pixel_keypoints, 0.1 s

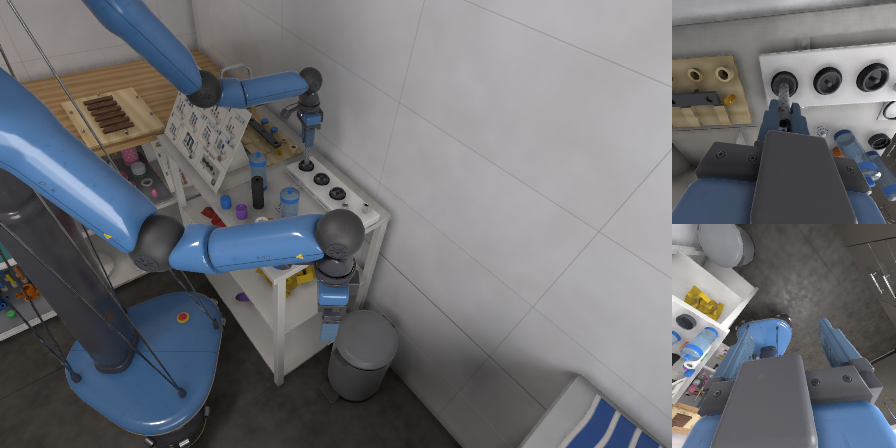R -17 167 756, -11 69 72, 4 73 -69, 94. L -98 -286 1354, -9 68 73, 40 69 -59, 17. Base. Camera 931, 11 -69 -72

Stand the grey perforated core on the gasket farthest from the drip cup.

R497573500 L472331502472380505470374500 B500500500
